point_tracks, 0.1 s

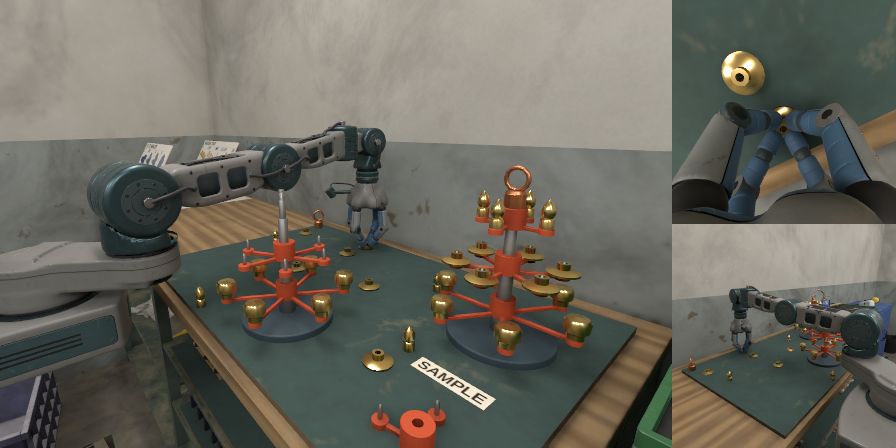R 83 43 992, 1 96 27, 62 -22 75, 12, tips 0 -16 157, 15 0 157, 0 14 157, -16 0 157. Base. Camera 339, -1 -96 -26
0: (366.0, 195.5, 0.960)
1: (362.3, 240.3, 0.980)
2: (368.8, 237.4, 1.004)
3: (0.000, -0.016, 0.157)
4: (0.015, 0.000, 0.157)
5: (0.000, 0.014, 0.157)
6: (-0.016, 0.000, 0.157)
base: (0.000, 0.000, 0.000)

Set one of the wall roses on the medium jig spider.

0: (366.0, 194.8, 0.959)
1: (363.6, 239.1, 0.984)
2: (367.7, 237.2, 0.999)
3: (0.000, -0.009, 0.154)
4: (0.004, 0.000, 0.152)
5: (0.000, 0.003, 0.152)
6: (-0.005, 0.000, 0.152)
